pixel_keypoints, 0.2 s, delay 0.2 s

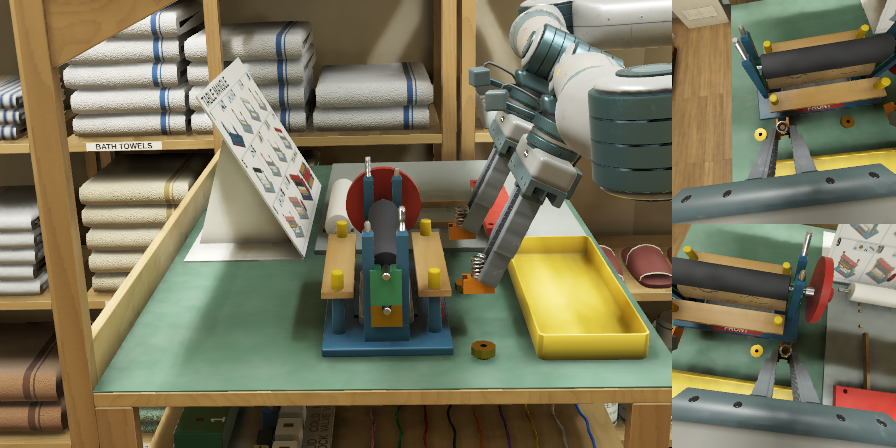R 197 -6 1353, -39 87 30, 4 -31 95, 22. L 190 58 1153, -39 87 29, 3 -31 95, 22. Base. Camera 504, -4 -95 -31

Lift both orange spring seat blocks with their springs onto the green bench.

R670444515635554522633547507 L693513516650632507652641525 B500500500
